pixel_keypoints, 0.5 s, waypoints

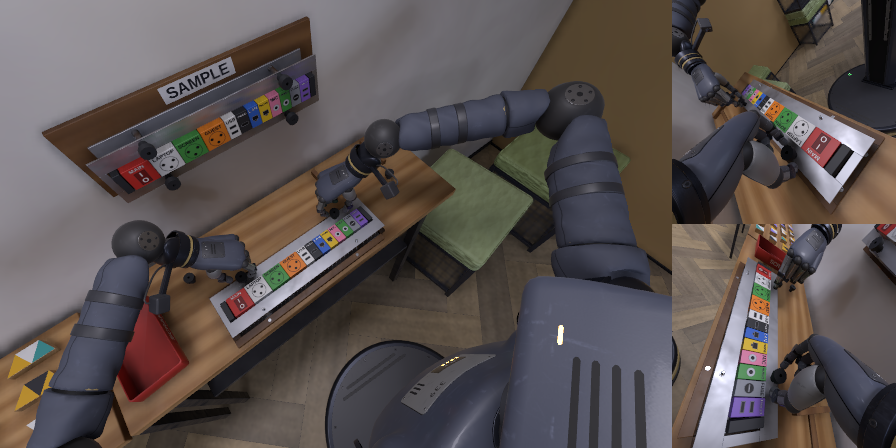R -2 -32 752, 2 48 88, -97 24 -11, 20, tips 17 22 124, 16 69 125, 7 44 64, -10 42 57, -22 41 52. L -209 113 677, 1 49 87, -96 24 -12, 19, tips 15 -23 124, 15 -69 126, 7 -45 64, -10 -42 57, -22 -41 51. Base. Camera 711, -2 -48 -88

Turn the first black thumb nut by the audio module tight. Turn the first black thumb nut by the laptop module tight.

R499431502508469507492485495t500497500i499507500m500499509r500498507l501498506 L382546495392588490410570503t500505500i500493499m500501510r500501507l502502507 B500500500
